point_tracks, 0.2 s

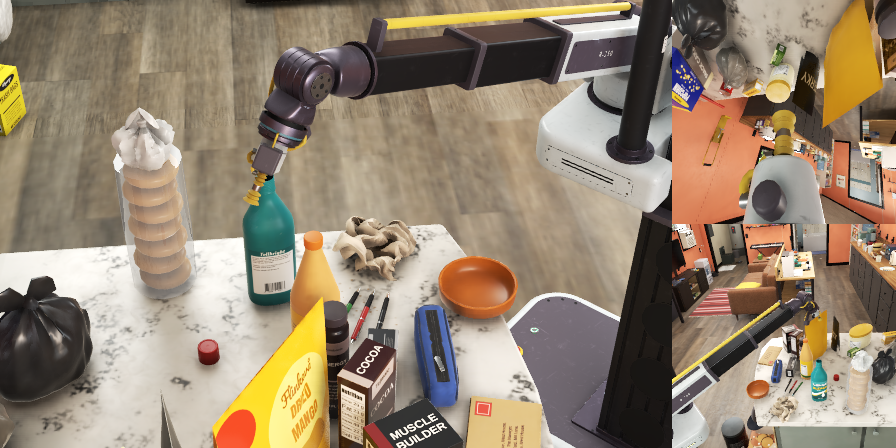R -121 -32 1560, -40 89 23, 91 41 2, 40. Camera 1349, -1 -77 -63
0: (282.7, 123.6, 1.533)
1: (230.4, 192.0, 1.560)
2: (269.2, 209.2, 1.561)

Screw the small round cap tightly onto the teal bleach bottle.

0: (255.0, 131.4, 1.564)
1: (204.0, 199.1, 1.588)
2: (242.3, 211.8, 1.608)
